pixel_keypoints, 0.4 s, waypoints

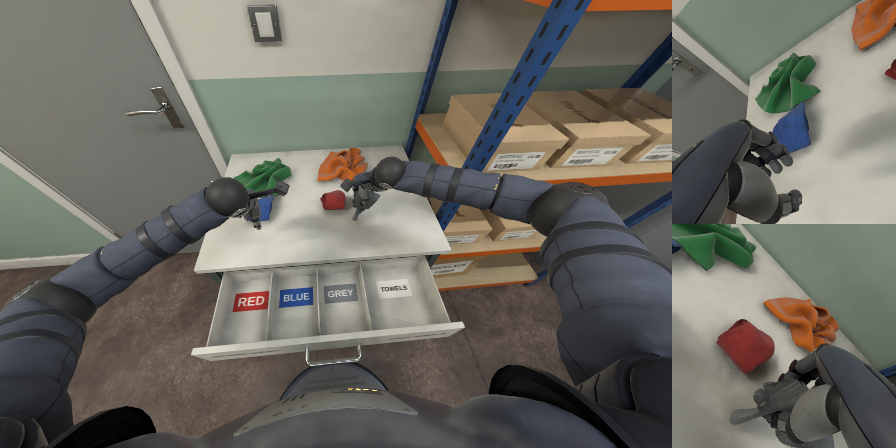R 81 -75 735, 0 61 79, -31 -75 58, 14, tips 16 31 125, 21 60 126, 4 59 126, -13 54 122, -27 55 109. L -224 -12 635, 0 61 79, 34 74 -58, 28, tips 15 -26 125, 21 -68 125, 4 -68 125, -13 -68 122, -27 -70 109. Base. Head -5 52. Camera 1406, 0 -62 -79

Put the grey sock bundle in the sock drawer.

R523441423521490435519481429t500503499i500498500m500498499r500499499l500500500 L407446500422500504420485496t500500499m500500500r500500500l500500500 B500500500 E500500
